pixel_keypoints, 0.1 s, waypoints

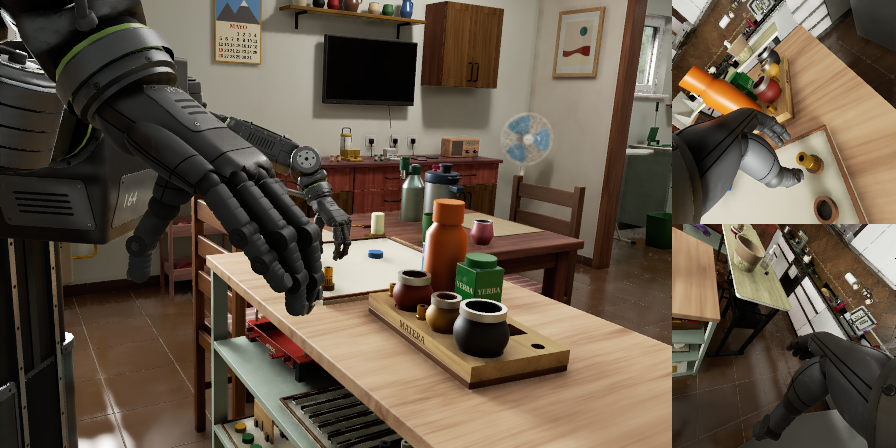R -69 35 352, -2 97 22, 95 8 -28, 81, tips 13 -17 100, 18 95 101, 3 95 102, -10 96 99, -24 93 82. L -14 60 1268, -4 98 21, -71 -17 68, 40, tips 13 -13 105, 20 -65 106, 5 -66 106, -8 -34 55, -18 -33 50. Base. Camera 426, 4 -98 -21

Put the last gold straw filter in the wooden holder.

R381279499317574497460601501t500500500i500500499m500501500r500499500l500500500 L493465500484543499501551503t500494500i500507500m500506500l501500500 B500500500
